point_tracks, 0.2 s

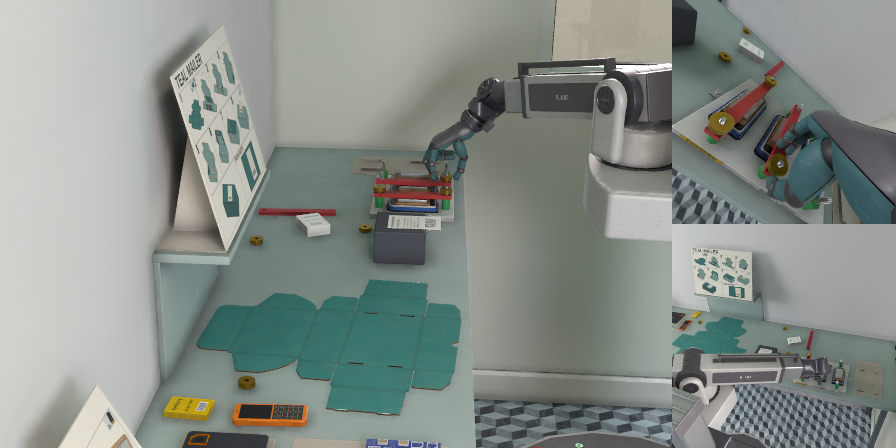R 270 -123 2695, 0 93 37, -100 -4 8, 40, tips 15 20 122, 24 76 123, 6 76 123, -9 32 79, -18 32 70. Base. Camera 941, 0 -93 -37
0: (446.1, 126.7, 2.651)
1: (456.3, 173.8, 2.693)
2: (431.8, 173.0, 2.698)
3: (0.015, 0.020, 0.122)
4: (0.024, 0.076, 0.123)
5: (0.006, 0.076, 0.123)
6: (-0.009, 0.032, 0.079)
7: (-0.018, 0.032, 0.070)
base: (0.000, 0.000, 0.000)

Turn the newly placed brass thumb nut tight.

0: (447.4, 127.0, 2.650)
1: (451.4, 173.9, 2.693)
2: (439.4, 173.6, 2.695)
3: (0.017, 0.046, 0.114)
4: (0.022, 0.063, 0.121)
5: (0.006, 0.063, 0.119)
6: (-0.009, 0.031, 0.075)
7: (-0.017, 0.031, 0.066)
